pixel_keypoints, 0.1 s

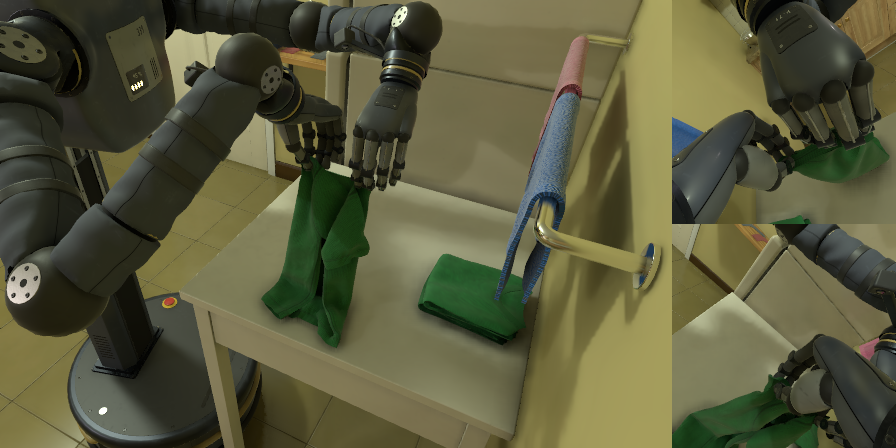R -41 -96 712, 11 74 66, 43 -64 64, 0, tips 15 42 122, 21 56 125, 4 54 125, -12 50 122, -27 52 109. L 44 -68 683, -9 85 52, 37 -46 81, 0, tips 16 -43 122, 21 -58 125, 4 -57 124, -12 -54 122, -27 -56 110. Base. Camera 1422, 4 -79 -61

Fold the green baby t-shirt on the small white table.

R454301484464417485470406485t501512495i499490496m500497499r500500500l500500500 L535316480526434482522441482t501491497i499508497m500502499l500500500 B500500512
